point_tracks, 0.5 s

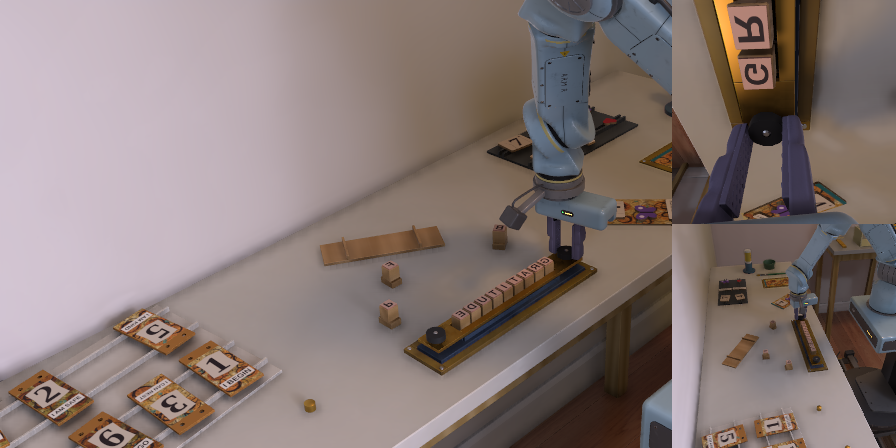R 317 29 1377, 11 86 50, -76 -25 59, 24. Camera 788, -11 -86 -50
0: (557.9, 168.7, 1.317)
1: (571.5, 247.5, 1.364)
2: (543.8, 239.4, 1.390)

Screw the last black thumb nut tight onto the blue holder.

0: (566.1, 168.1, 1.320)
1: (566.2, 246.2, 1.372)
2: (564.5, 238.8, 1.389)
